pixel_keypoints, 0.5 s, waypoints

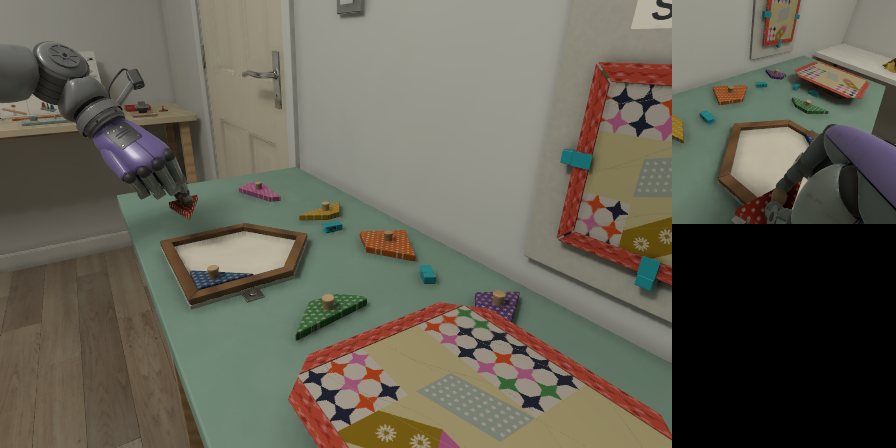R -242 -46 653, 28 70 66, 72 29 -63, 0, tips 16 38 121, 16 64 122, 7 32 72, -8 29 66, -17 31 58. Base. Camera 299, 0 -92 -40

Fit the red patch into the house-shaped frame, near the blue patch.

R295390466345487459348494453t500504498i500496499m500500500r500500499l501500501 B500500500
